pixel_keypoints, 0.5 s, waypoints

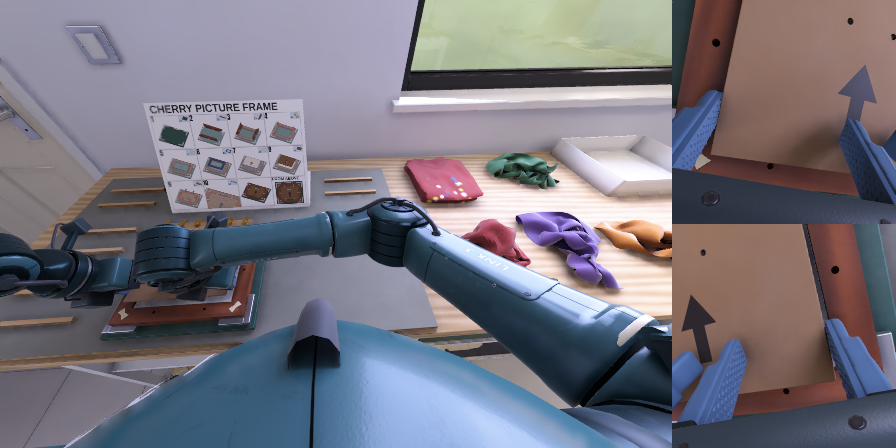R -252 118 463, -22 38 90, 98 13 18, 60. L -379 125 457, 13 37 92, 98 -18 -6, 88. Base. Head -4 48. Camera 1322, 0 -67 -74

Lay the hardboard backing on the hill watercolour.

R357569507356585502394590502 L252577511342586503298598507 B500500500
